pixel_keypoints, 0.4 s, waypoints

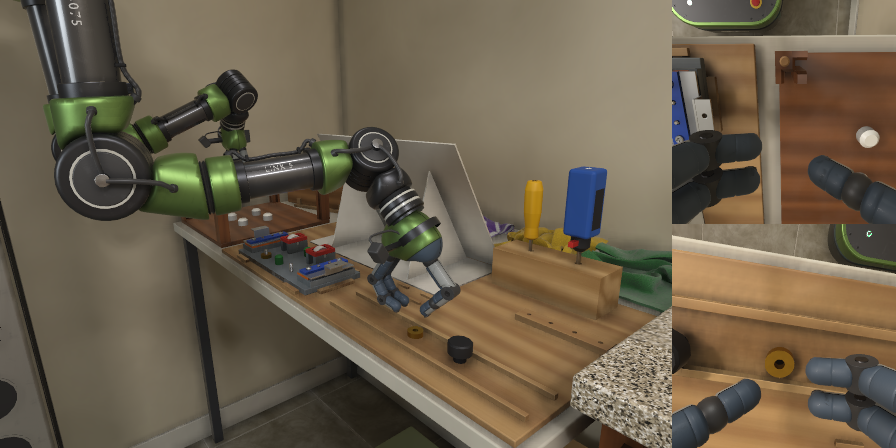R 114 131 676, 6 96 26, -76 -13 64, 27, tips 0 -23 130, 12 21 130, -12 22 130. L -249 -102 1155, 5 96 27, -49 -21 85, 28, tips 0 23 129, 12 -22 131, -12 -22 130. Base. Camera 366, -5 -96 -28

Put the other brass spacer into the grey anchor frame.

R574521503591642502561629505t500500500i500500500m500500500 L394366524395433522402437524t500500500i500500500m500500500 B500500500
